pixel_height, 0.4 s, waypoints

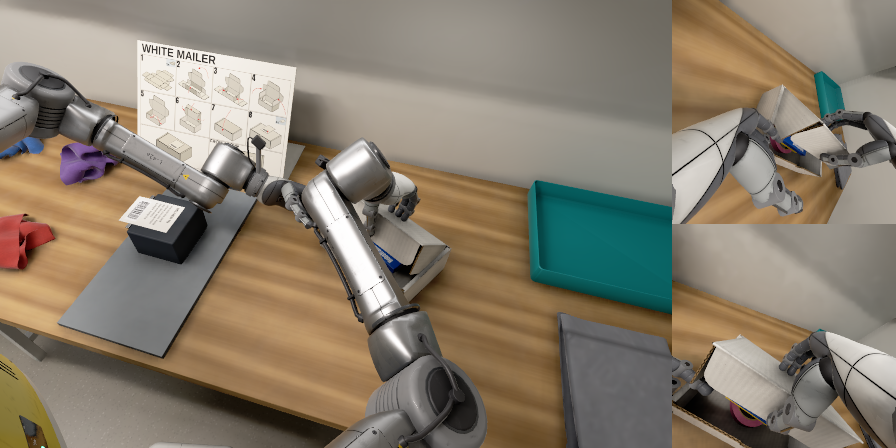R 114 616 552, 0 100 0, 72 1 70, 63, tips 12 8 134, 25 87 135, 6 89 135, -11 84 131. L -9 639 563, 65 8 -75, -57 -60 -56, 57, tips 10 -1 134, 17 -102 135, 7 -47 80, -11 -43 71. Base. Camera 754, 2 76 65, 100 -3 0

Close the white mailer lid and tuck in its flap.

R383218134500500501484t500508500i500499500m500498500r500500500 L321219115499500501504t500500499i496493498m500501500r500500500 B500500500
